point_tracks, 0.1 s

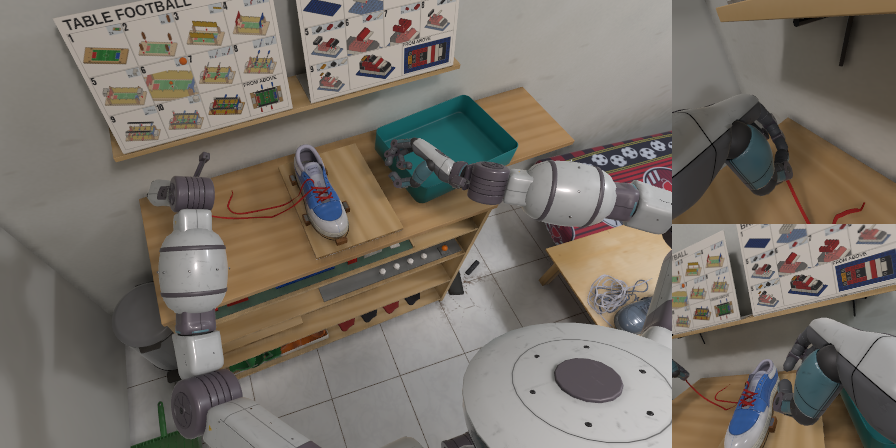R 135 -138 1089, -80 31 51, -21 -95 24, 6, tips 24 39 134, 26 77 136, 9 55 93. L -422 -67 1161, 4 15 99, 99 12 -6, 0, tips 25 -49 133, 29 -65 135, 8 -56 79. Base. Camera 1826, 0 -54 -84
0: (429.8, 151.4, 1.027)
1: (388.5, 174.3, 1.086)
2: (386.0, 165.0, 1.092)
3: (0.024, 0.039, 0.134)
4: (0.026, 0.077, 0.136)
5: (0.009, 0.055, 0.093)
10: (162.4, 188.8, 1.042)
11: (185.4, 199.2, 1.160)
12: (178.3, 198.4, 1.161)
13: (0.025, -0.049, 0.133)
14: (0.029, -0.065, 0.135)
15: (0.008, -0.056, 0.079)
base: (0.000, 0.000, 0.000)

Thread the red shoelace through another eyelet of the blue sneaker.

0: (432.4, 145.8, 1.030)
1: (392.4, 173.1, 1.081)
2: (388.8, 164.1, 1.088)
5: (0.009, 0.054, 0.093)
10: (147.3, 201.4, 0.989)
11: (177.5, 202.4, 1.107)
12: (170.6, 200.5, 1.109)
13: (0.025, -0.058, 0.129)
14: (0.030, -0.056, 0.130)
